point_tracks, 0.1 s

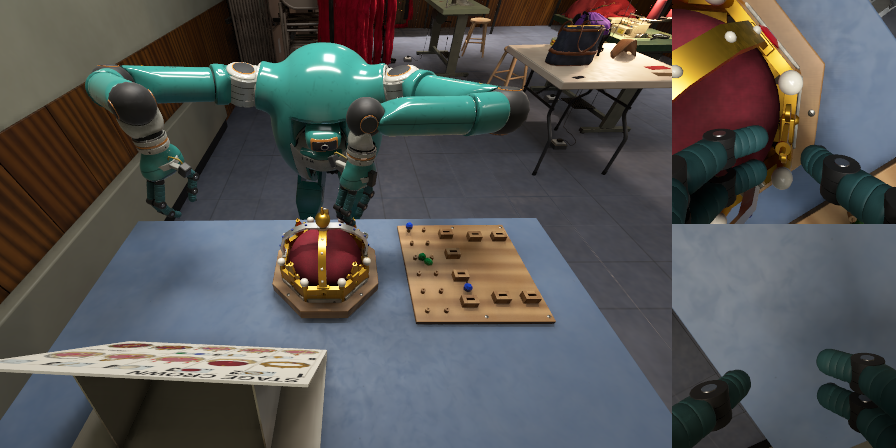R -359 -48 704, 2 71 70, -45 63 -63, 40, tips 0 -29 145, 12 28 146, -12 28 146. L 43 -22 718, -5 76 65, 69 -44 57, 20, tips 0 19 145, 12 -18 147, -12 -18 147. Base. Camera 1421, -2 -72 -70
0: (159.5, 158.1, 0.620)
1: (190.9, 195.2, 0.723)
2: (171.2, 210.3, 0.685)
3: (0.000, -0.029, 0.145)
4: (0.012, 0.028, 0.146)
5: (-0.012, 0.028, 0.146)
10: (358.3, 169.8, 0.640)
11: (358.5, 210.3, 0.729)
12: (347.6, 217.4, 0.706)
13: (0.000, 0.019, 0.145)
14: (0.012, -0.018, 0.147)
15: (-0.012, -0.018, 0.147)
base: (0.000, 0.000, 0.000)

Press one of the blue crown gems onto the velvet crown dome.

0: (159.7, 158.1, 0.620)
1: (191.0, 195.2, 0.723)
2: (171.3, 210.3, 0.685)
10: (366.0, 165.3, 0.639)
11: (365.8, 205.4, 0.731)
12: (355.3, 213.9, 0.705)
13: (0.000, 0.021, 0.145)
14: (0.012, -0.020, 0.147)
15: (-0.012, -0.020, 0.147)
